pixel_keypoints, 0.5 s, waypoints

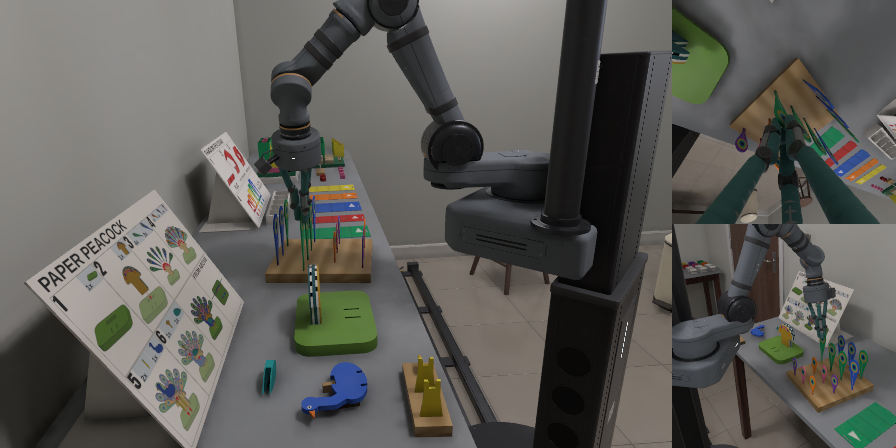R -75 -20 1047, 4 83 56, -100 -2 9, 8. Base. Camera 476, -4 -95 -32

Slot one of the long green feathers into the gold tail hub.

R466395557474473495465473494 B500500500
